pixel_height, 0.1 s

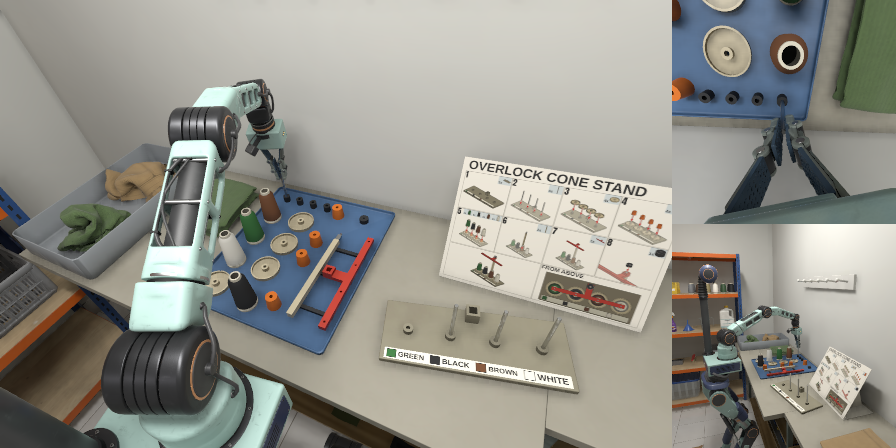R -244 640 933, 2 98 17, -99 0 12, 6. Base. Camera 757, -8 68 73, 99 11 0

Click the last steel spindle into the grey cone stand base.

R279170125500500500494 B500500500
